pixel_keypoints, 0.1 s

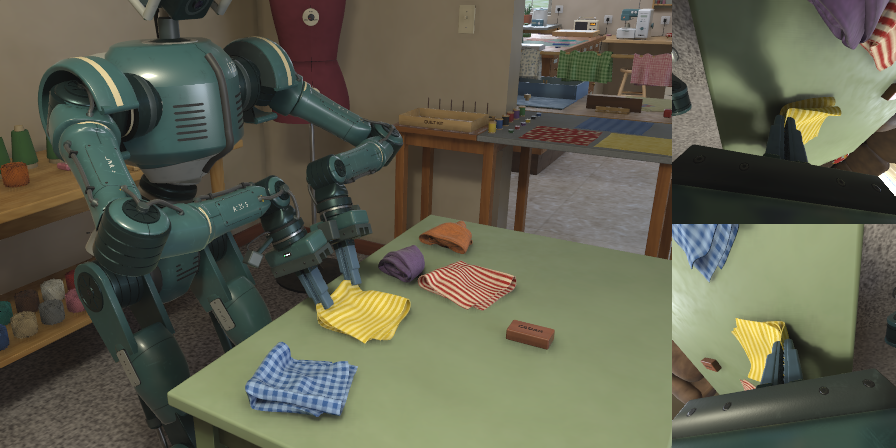R -22 137 1133, 46 88 14, -73 28 63, 3. L 31 104 1208, 24 96 -13, 73 -27 -63, 3. Base. Camera 1362, -2 -94 -35

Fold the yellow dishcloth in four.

R452528504489614502478619505 L498493504516583505510586503 B500500500
